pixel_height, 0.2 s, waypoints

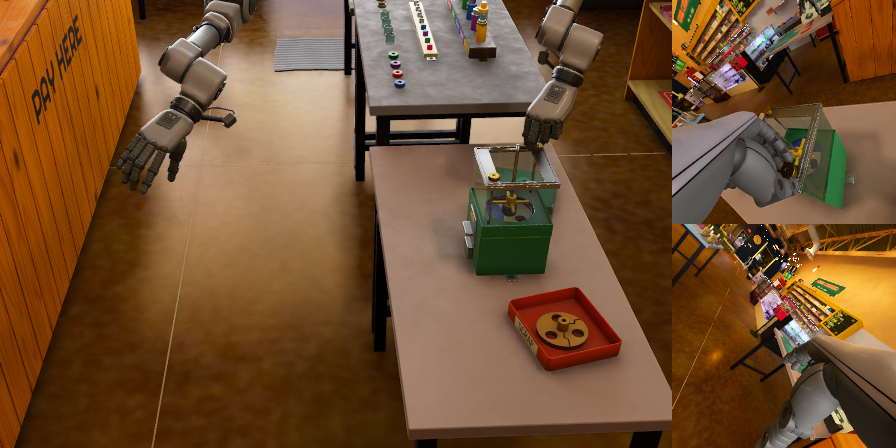R -358 894 1399, -36 90 -24, -35 -37 -86, 96, tips 15 -12 123, 26 105 124, 5 106 125, -16 106 122, -40 102 103. L 425 924 1586, 0 100 0, 68 -1 74, 18, tips 15 -28 124, 22 -62 126, 5 -61 126, -11 -40 66, -27 -38 59. Base. Camera 1179, 0 58 81, 100 1 0

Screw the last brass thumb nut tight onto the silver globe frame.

R156180284t500500500 L536142254501515500484t501490497i500506498m500505498r500500499l500500500 B500500500
